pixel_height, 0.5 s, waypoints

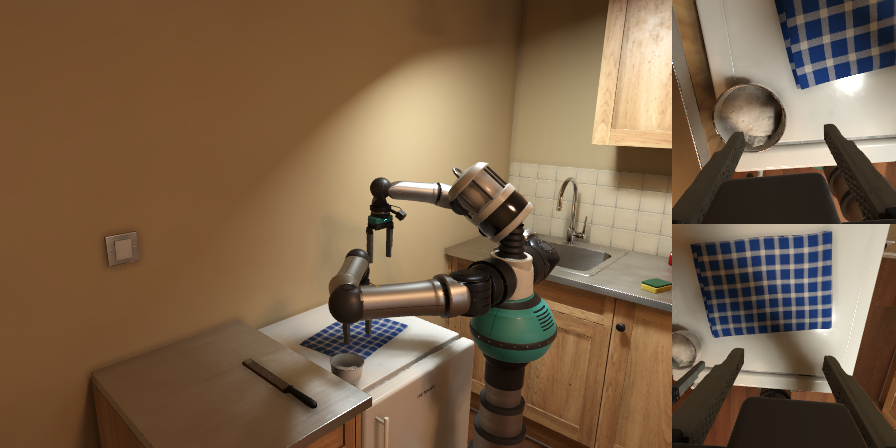R 142 489 1516, 0 100 0, 73 0 68, 80. L 61 657 1290, 1 100 0, 72 -1 70, 80. Camera 779, 0 24 97, 100 0 0

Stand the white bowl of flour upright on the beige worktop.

R379255290 L356347081500500501460
